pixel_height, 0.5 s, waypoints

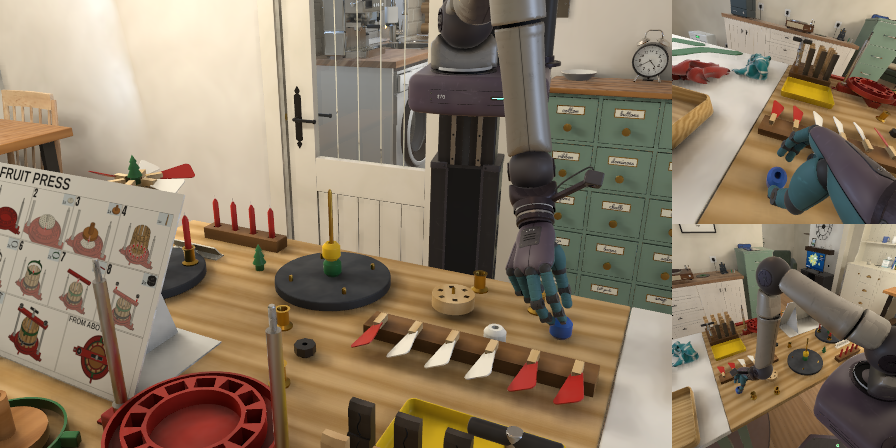R 338 486 858, 35 91 -24, -57 0 -82, 42, tips 15 18 124, 24 75 126, 6 76 125, -10 40 66, -21 39 60. Base. Camera 537, -1 36 93, 100 3 0

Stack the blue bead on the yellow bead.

R558323023500500500491t500504500i500497500m500496499r500500500l500501500 B500499500
